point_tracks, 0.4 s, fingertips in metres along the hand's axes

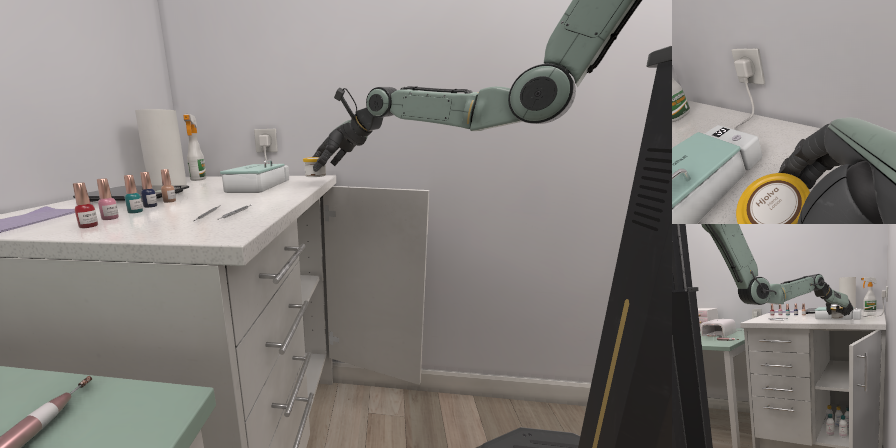R -56 -175 964, -64 75 13, -11 -26 96, 56, tips 19 18 148, 30 93 150, 8 93 149, -14 49 71. Camera 527, -3 -97 -26
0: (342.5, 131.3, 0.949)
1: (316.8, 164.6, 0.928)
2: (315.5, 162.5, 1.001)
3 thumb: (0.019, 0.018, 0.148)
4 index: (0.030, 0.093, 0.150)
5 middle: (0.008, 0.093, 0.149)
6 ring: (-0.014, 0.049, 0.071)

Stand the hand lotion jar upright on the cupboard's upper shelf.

0: (365.3, 131.2, 0.941)
1: (339.6, 164.5, 0.927)
2: (337.1, 162.9, 0.985)
3 thumb: (0.020, 0.037, 0.145)
4 index: (0.030, 0.083, 0.149)
5 middle: (0.008, 0.084, 0.147)
6 ring: (-0.014, 0.052, 0.067)
